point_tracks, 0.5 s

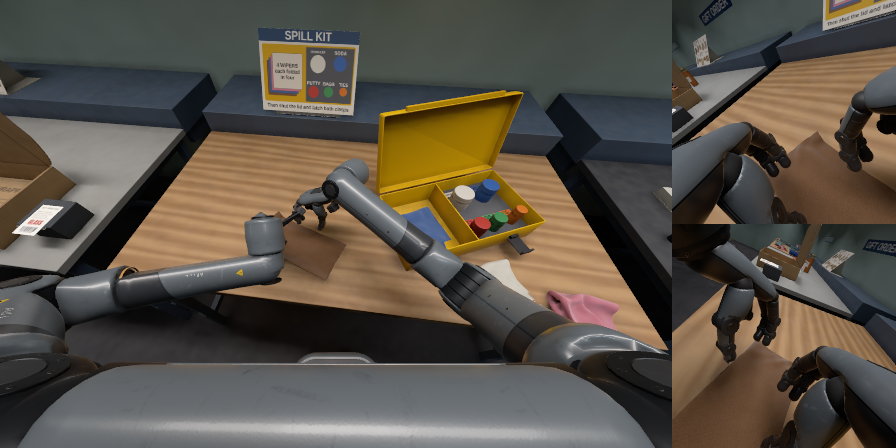R -80 -5 695, -9 72 68, -90 -36 26, 52, tips 17 12 124, 27 81 124, 6 81 124, -13 40 67. L -180 33 665, 15 42 89, 75 54 -38, 52, tips 16 -12 123, 27 -80 125, 6 -81 124, -13 -40 67. Base. Head 0 55. Camera 660, 0 -57 -82
0: (309.7, 189.4, 0.613)
1: (319.3, 225.6, 0.685)
2: (299.2, 217.3, 0.704)
3: (0.017, 0.012, 0.124)
4: (0.027, 0.081, 0.124)
5: (0.006, 0.081, 0.124)
6: (-0.013, 0.040, 0.067)
10: (255.5, 215.9, 0.558)
11: (282.4, 241.0, 0.651)
12: (266.8, 227.4, 0.679)
13: (0.016, -0.012, 0.123)
14: (0.027, -0.080, 0.125)
15: (0.006, -0.081, 0.124)
16: (-0.013, -0.040, 0.067)
base: (0.000, 0.000, 0.000)
head: (0.001, 0.961)

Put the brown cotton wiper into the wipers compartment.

0: (302.7, 197.7, 0.652)
1: (313.1, 229.9, 0.729)
2: (292.9, 223.6, 0.741)
6: (-0.013, 0.041, 0.067)
10: (270.4, 232.2, 0.581)
11: (292.7, 252.6, 0.680)
12: (275.5, 240.1, 0.702)
14: (0.027, -0.081, 0.125)
